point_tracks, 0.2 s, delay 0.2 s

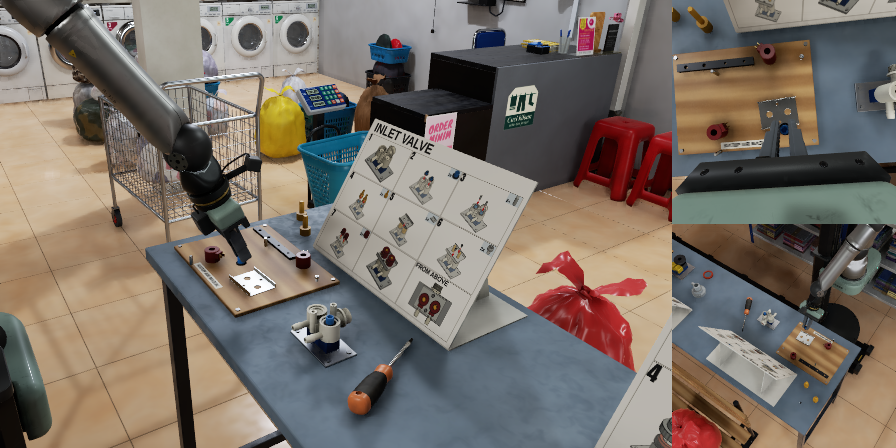R -169 50 1062, 29 75 59, 55 37 -74, 12. Base. Camera 582, 3 -90 -43
0: (213.1, 198.7, 0.990)
1: (236.6, 247.1, 1.073)
2: (244.3, 254.4, 1.050)
base: (0.000, 0.000, 0.000)

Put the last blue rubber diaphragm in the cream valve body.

0: (247.8, 209.6, 0.934)
1: (272.4, 261.6, 1.012)
2: (278.6, 268.6, 0.991)
